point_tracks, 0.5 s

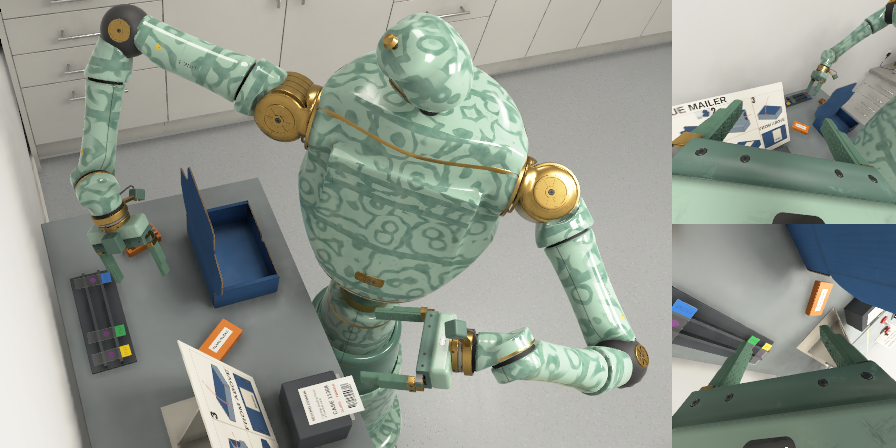R -393 97 1491, 28 82 49, 95 -15 -28, 95. L 62 188 1154, -96 -3 29, 22 -72 66, 110. Base. Camera 1435, 15 -59 -80
0: (114.2, 222.1, 1.432)
1: (114.9, 275.0, 1.507)
2: (164.9, 267.4, 1.474)
10: (452.2, 349.8, 1.119)
11: (382.4, 310.5, 1.197)
12: (367.0, 379.6, 1.111)
base: (0.000, 0.000, 0.000)

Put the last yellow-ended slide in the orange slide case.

0: (96.9, 275.4, 1.430)
1: (82.2, 335.2, 1.468)
2: (140.7, 319.5, 1.497)
10: (452.1, 350.1, 1.119)
11: (382.2, 310.7, 1.196)
12: (366.8, 379.8, 1.111)
